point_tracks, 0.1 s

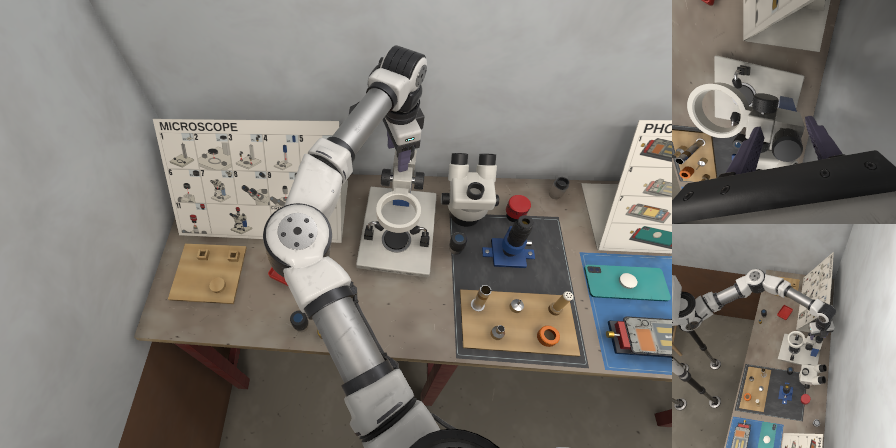R 133 -150 927, 8 51 85, -25 -82 52, 58. Base. Camera 924, -8 -52 -85
0: (399.3, 112.6, 0.824)
1: (402.6, 167.0, 0.907)
2: (390.8, 140.4, 0.947)
base: (0.000, 0.000, 0.000)

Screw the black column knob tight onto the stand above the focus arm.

0: (400.2, 111.3, 0.819)
1: (403.2, 166.1, 0.901)
2: (391.8, 139.3, 0.942)
base: (0.000, 0.000, -0.001)
